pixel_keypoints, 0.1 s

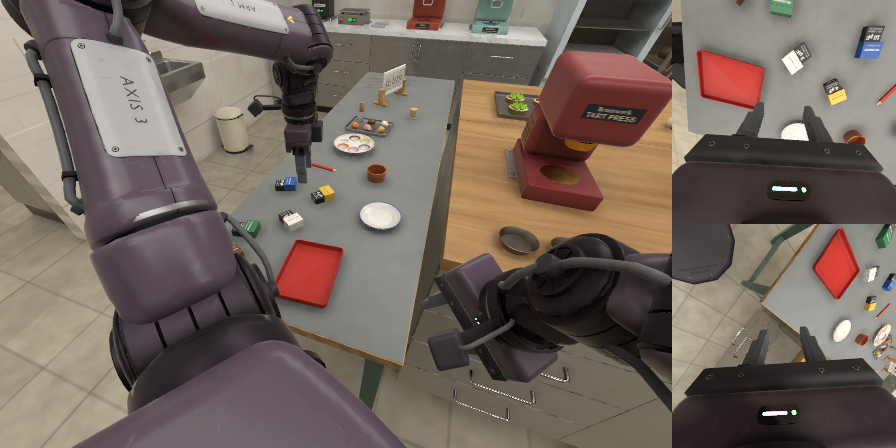R 139 129 375, -18 39 90, -44 -85 28, 45. L -72 -126 664, 1 74 68, 8 -68 73, 56. Camera 557, 0 -73 -68

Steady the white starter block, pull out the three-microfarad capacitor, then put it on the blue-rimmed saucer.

R636632644587651635571589601 L451361567464418555450443565
